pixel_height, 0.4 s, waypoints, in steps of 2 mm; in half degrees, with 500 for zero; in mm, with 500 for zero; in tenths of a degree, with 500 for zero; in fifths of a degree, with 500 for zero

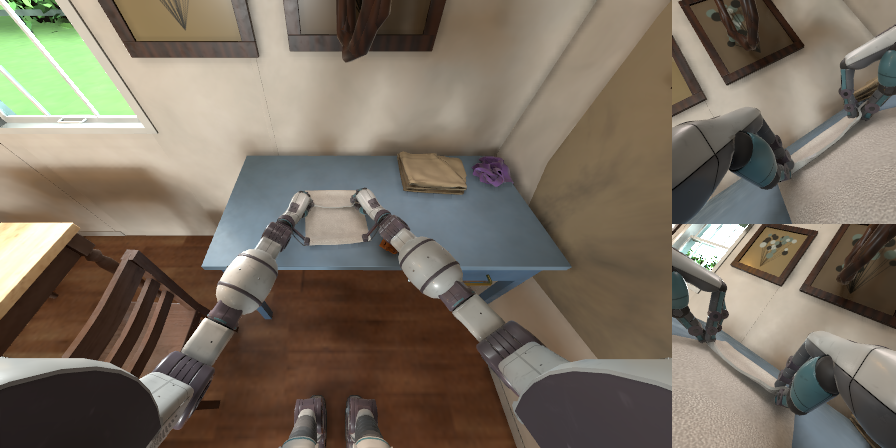R 85 709 674, -30 71 64, -29 -70 65, 0, tips 21 45 154, 31 65 155, 6 61 154. L -113 708 658, 20 71 67, -21 70 -68, 0, tips 19 -48 153, 31 -58 153, 5 -62 155. Base. Head 0 52. Camera 1543, 0 79 62, 100 0 0

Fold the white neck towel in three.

R354202417t502521493i499486494m501495497 L309204417t504483494i499508497m501507496 E501500
